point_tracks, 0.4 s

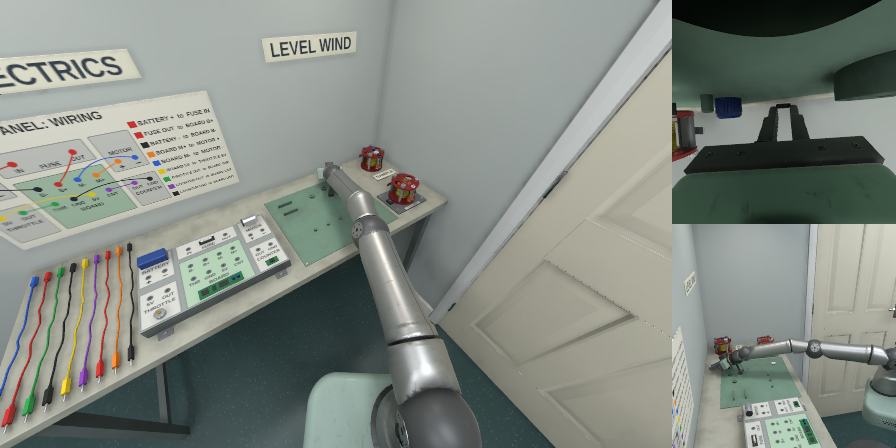R -41 -255 1076, -15 -30 94, -99 12 -12, 17. Head 2 45. Camera 605, 0 -70 -71
0: (329.5, 172.0, 0.963)
1: (330.2, 169.6, 1.078)
2: (322.6, 170.3, 1.074)
head: (0.039, 0.792)

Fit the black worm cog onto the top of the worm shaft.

0: (329.2, 164.8, 0.937)
1: (328.1, 163.3, 1.052)
2: (323.9, 163.7, 1.049)
